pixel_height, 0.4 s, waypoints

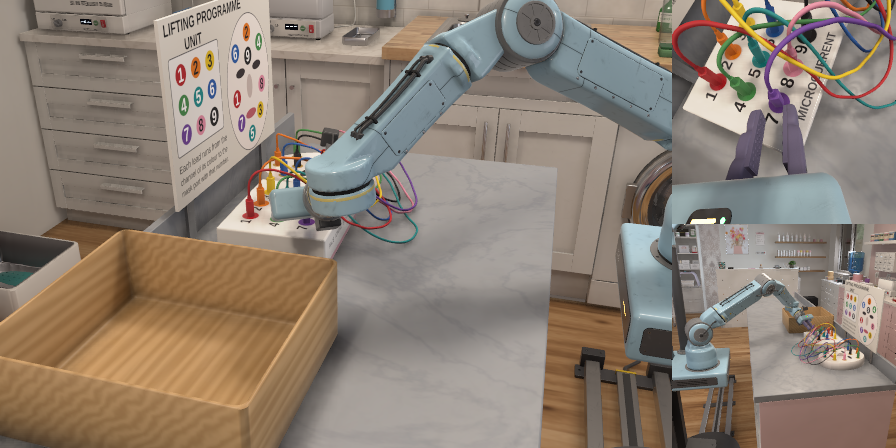R -33 458 990, -20 56 80, 97 -1 24, 20. Base. Camera 554, 0 44 90, 100 0 0

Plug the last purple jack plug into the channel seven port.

R340166166506480503500 B500500500
